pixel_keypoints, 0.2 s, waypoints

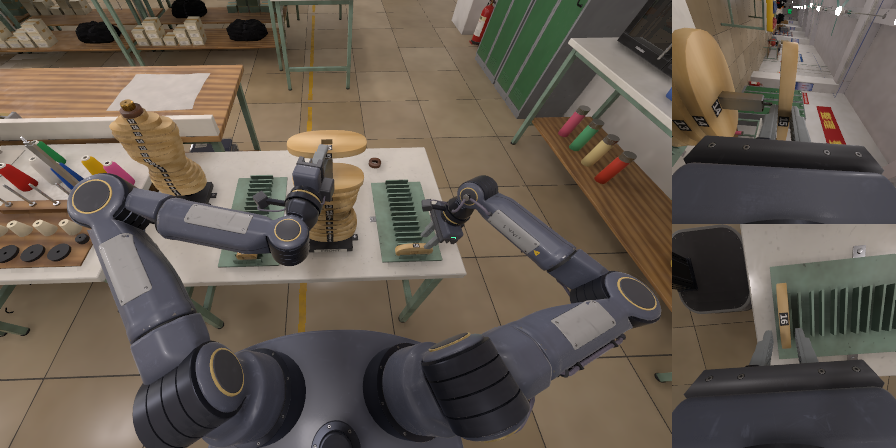R 277 48 800, -26 55 79, -3 -83 56, 31. L -28 -150 573, 23 -81 55, 0 -56 -83, 16. Base. Camera 789, 0 -56 -83

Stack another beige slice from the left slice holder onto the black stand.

R611490508 L471461513487395524486405499 B500500500
